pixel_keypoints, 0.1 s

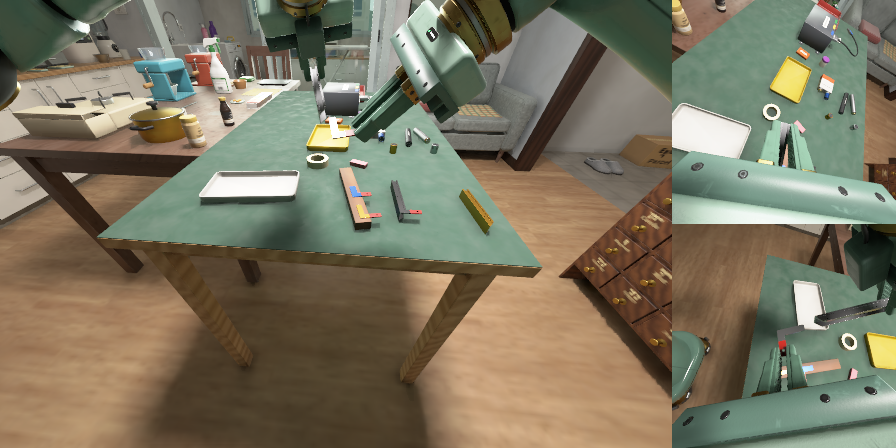R 37 -127 291, -67 43 61, -14 -88 46, 9. L -37 -256 373, 1 5 100, 98 -18 0, 12. Camera 278, 0 -75 -66

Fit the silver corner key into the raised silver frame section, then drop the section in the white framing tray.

R607222502520359508518343494 L464151487482265491471268492
